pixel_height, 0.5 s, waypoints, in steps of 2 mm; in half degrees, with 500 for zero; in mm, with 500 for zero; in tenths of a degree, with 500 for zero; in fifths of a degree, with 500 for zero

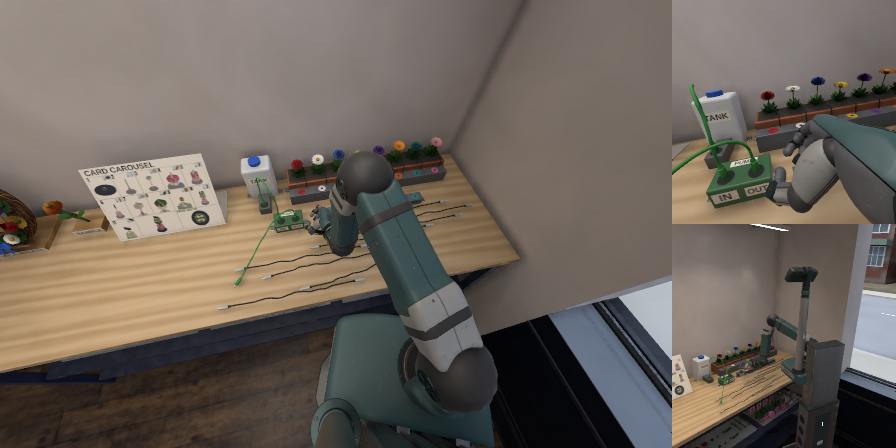R -105 782 522, -72 64 27, 29 -8 95, 10, tips 18 29 106, 17 66 108, 6 44 74. Base. Head 10 57. Camera 893, 0 84 54, 100 0 0

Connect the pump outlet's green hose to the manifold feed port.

R283227087500461465500t500500500i500500500m500500500 B500500500
